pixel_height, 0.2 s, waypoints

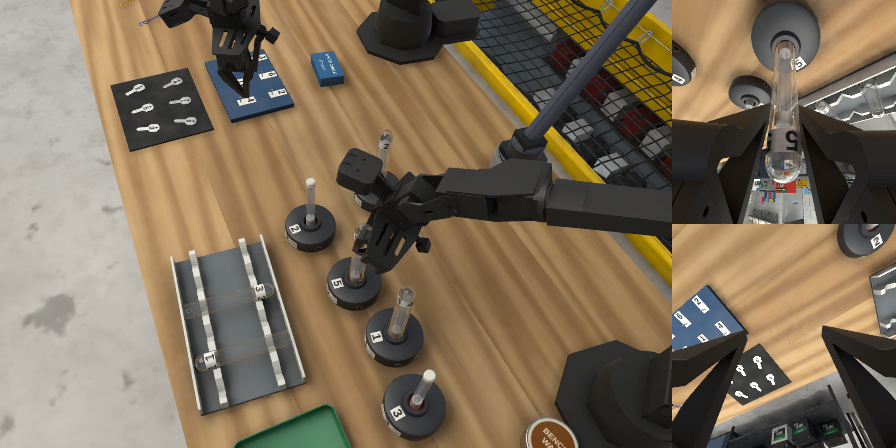R -122 579 710, 4 100 0, -10 0 -99, 66. L 63 647 434, -46 86 21, -43 -1 -90, 22. Camera 782, 3 81 58, 100 -4 0

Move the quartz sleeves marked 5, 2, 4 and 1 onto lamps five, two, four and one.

R246078203 L358241134500500500496
